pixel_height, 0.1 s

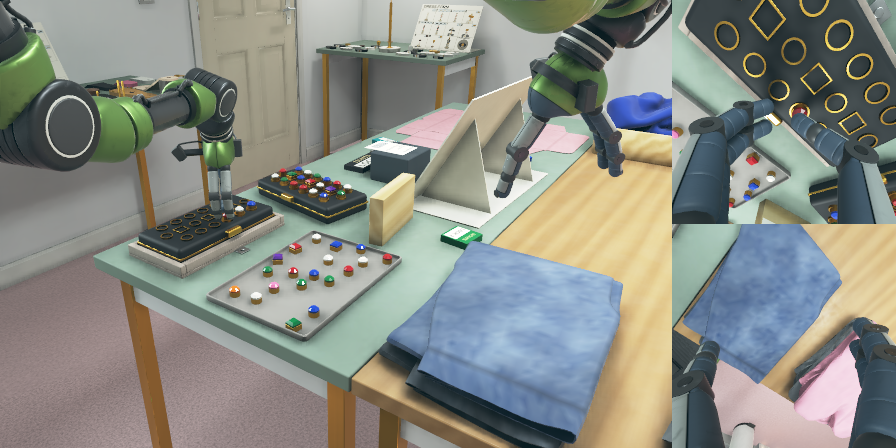R 280 242 668, 12 98 15, 97 -15 20, 126, tips 0 -75 146, 12 74 147, -12 74 147. L -217 426 990, 2 100 -9, -9 9 99, 17, tips 0 16 143, 12 -18 147, -12 -19 147. Camera 503, 0 42 91, 100 1 0

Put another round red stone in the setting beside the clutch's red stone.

R557173261500500500500 L224215065497500500507t500507505i500500500m500500500
